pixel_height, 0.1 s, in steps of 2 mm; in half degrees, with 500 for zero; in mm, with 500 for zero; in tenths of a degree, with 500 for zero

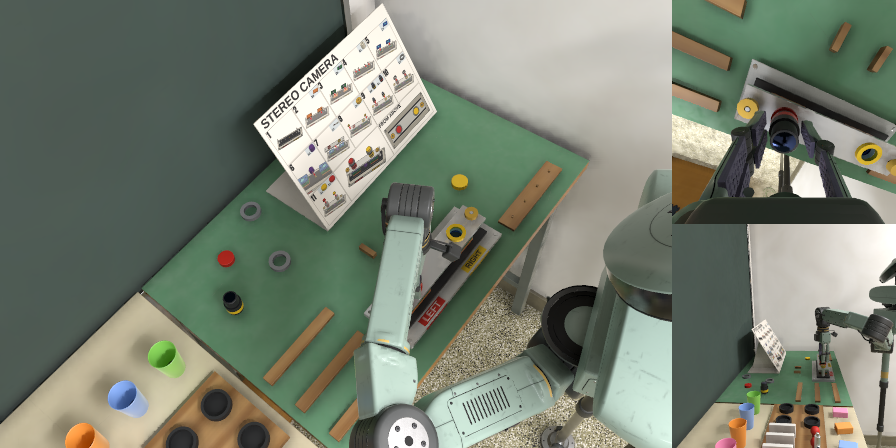R 22 1082 561, 0 100 0, 29 0 96, 44. Base. Camera 2007, -10 84 54, 99 11 0

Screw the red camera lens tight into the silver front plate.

R411277463500445500500 B500500500
